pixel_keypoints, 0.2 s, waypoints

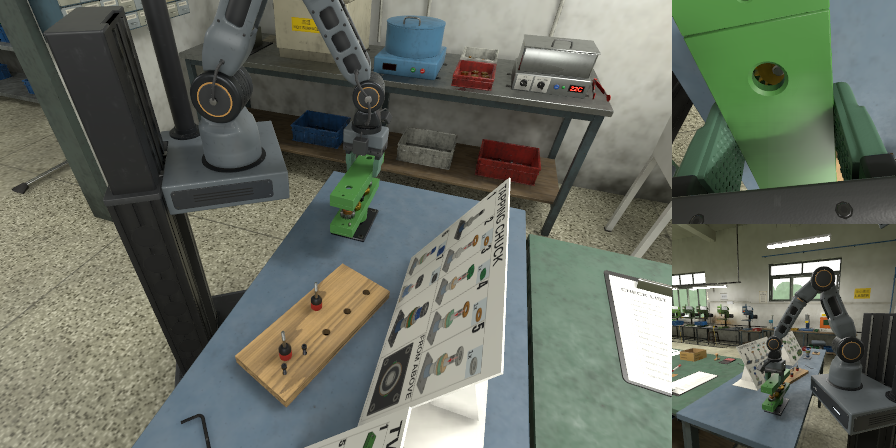R 70 -142 958, -1 77 63, 93 25 -28, 56. Base. Camera 645, 1 -78 -63

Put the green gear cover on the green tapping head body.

R529352509513415505537422510 B500500500
